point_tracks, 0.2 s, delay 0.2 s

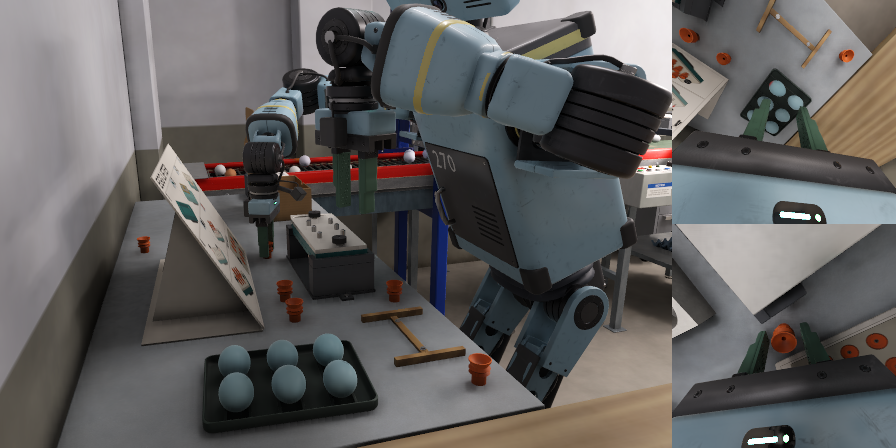R -159 55 1244, 1 96 26, -10 26 -96, 44. L 25 -31 733, 2 96 27, 62 20 -76, 38. Base. Camera 404, -2 -96 -27
0: (263.3, 196.0, 1.212)
1: (268.8, 243.0, 1.275)
2: (262.7, 251.6, 1.213)
10: (352.7, 109.3, 0.701)
11: (368.1, 203.5, 0.711)
12: (340.3, 196.4, 0.755)
base: (0.000, 0.000, 0.000)

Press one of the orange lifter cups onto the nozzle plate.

0: (263.3, 196.0, 1.212)
1: (266.8, 245.8, 1.254)
2: (264.9, 248.6, 1.234)
10: (352.8, 109.4, 0.701)
11: (368.2, 203.6, 0.711)
12: (340.4, 196.5, 0.755)
